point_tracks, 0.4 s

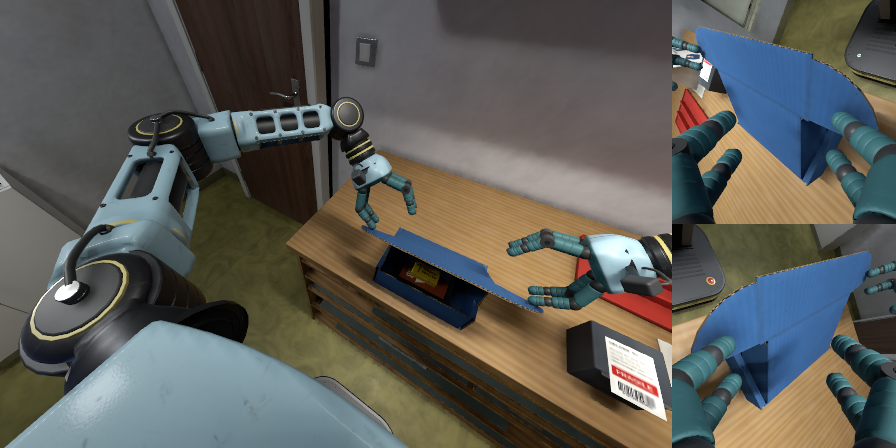R 345 86 405, -66 28 70, -39 -92 1, 76, tips 19 -46 131, 19 46 131, -19 46 131, -19 -46 131. L 124 -23 499, 49 84 22, -80 33 50, 76, tips 19 46 131, 19 -46 131, -19 -45 131, -19 46 131. Base. Camera 1416, 0 -65 -76
0: (631.0, 259.2, 0.321)
1: (536.6, 295.0, 0.405)
2: (515.7, 245.9, 0.405)
3: (0.019, -0.046, 0.131)
4: (0.019, 0.046, 0.131)
5: (-0.019, 0.046, 0.131)
6: (-0.019, -0.046, 0.131)
10: (365.6, 164.3, 0.473)
11: (371.5, 220.1, 0.523)
12: (411.3, 204.7, 0.475)
13: (0.019, 0.046, 0.131)
14: (0.019, -0.046, 0.131)
15: (-0.019, -0.045, 0.131)
16: (-0.019, 0.046, 0.131)
base: (0.000, 0.000, 0.000)

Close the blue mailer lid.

0: (593.9, 306.4, 0.343)
1: (511.3, 325.5, 0.437)
2: (492.5, 281.8, 0.431)
3: (0.019, -0.046, 0.132)
5: (-0.019, 0.045, 0.131)
10: (351.5, 201.2, 0.497)
11: (361.1, 248.3, 0.556)
12: (396.5, 237.4, 0.501)
13: (0.019, 0.045, 0.131)
15: (-0.019, -0.046, 0.131)
